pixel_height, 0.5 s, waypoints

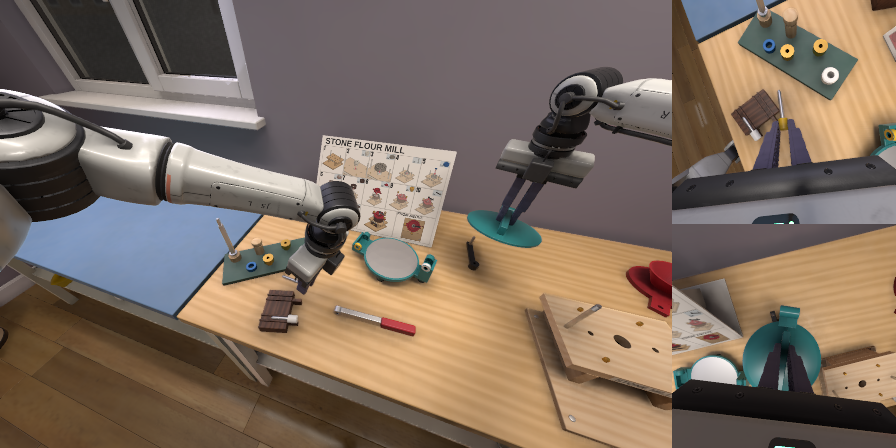R 401 341 400, 7 100 3, 77 -4 -64, 13. L -70 451 290, -27 96 11, 53 5 85, 15. Base. Camera 519, 0 67 74, 100 0 0

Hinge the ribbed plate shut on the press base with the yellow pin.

R467212188502435508487 L318274074502563477485 B500500500
